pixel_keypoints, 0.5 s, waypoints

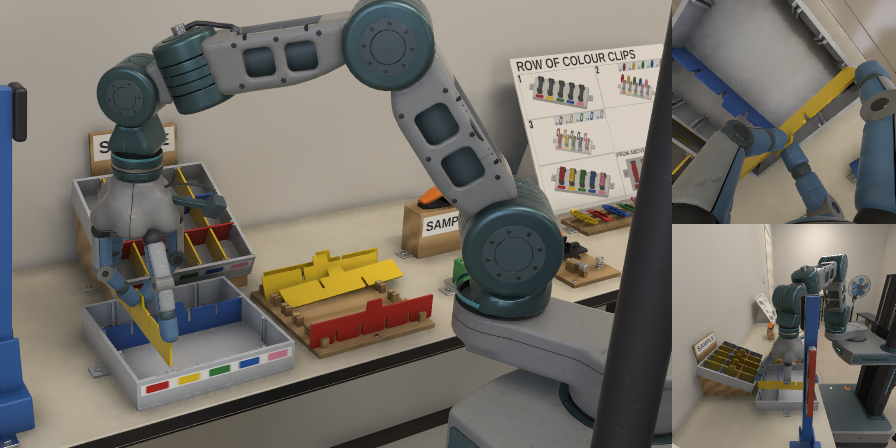R -244 85 1152, -8 90 42, -85 16 -50, 0, tips 0 -9 156, 97 0 156, 0 8 156, -97 0 156. Camera 636, 5 -92 -39

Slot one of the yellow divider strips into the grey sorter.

R303484505312612503297617504t500510494i500500500m500484490r499500500
